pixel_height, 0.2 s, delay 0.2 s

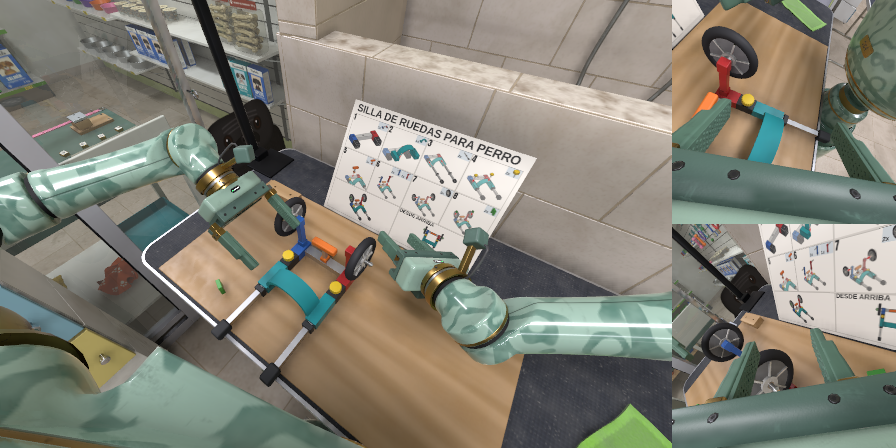R 119 420 311, -31 34 89, 92 34 19, 56. L -112 399 294, 66 58 -48, -48 -17 -86, 110. Base. Head 22 50. Camera 599, 0 77 64, 100 0 0

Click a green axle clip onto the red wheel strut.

R415256128481516476500 L279260146520514495500 B500500500 E499500
